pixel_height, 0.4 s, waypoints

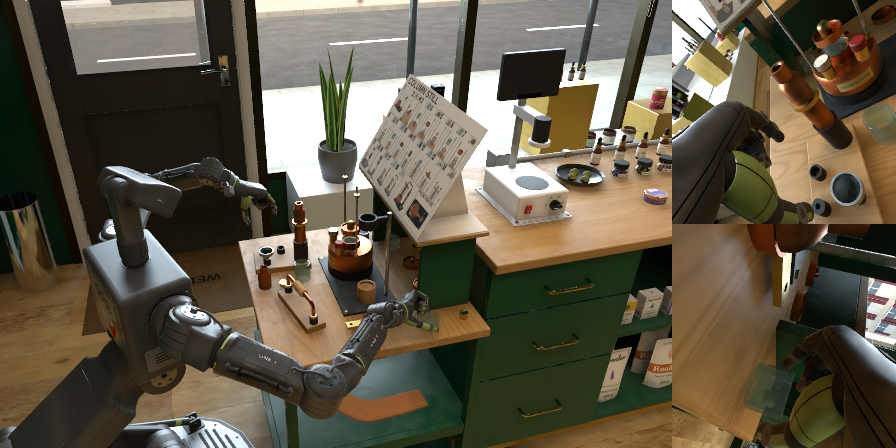R 251 1042 1268, 85 52 12, -14 0 99, 43, tips 15 7 125, 15 86 126, 6 44 74, -10 40 66, -22 39 60. L -238 889 1580, 15 99 7, -89 17 -42, 48, tips 15 -4 124, 15 -90 126, 7 -44 74, -10 -40 66, -22 -40 59. Base. Camera 1074, 0 50 86, 100 1 0

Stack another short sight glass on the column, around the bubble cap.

R429318032500500500492t500506500i500494500m500500500r500500500l500500500 L260215185500500500499t500501500i500500500m500500500r500500500l501500500 B500500500
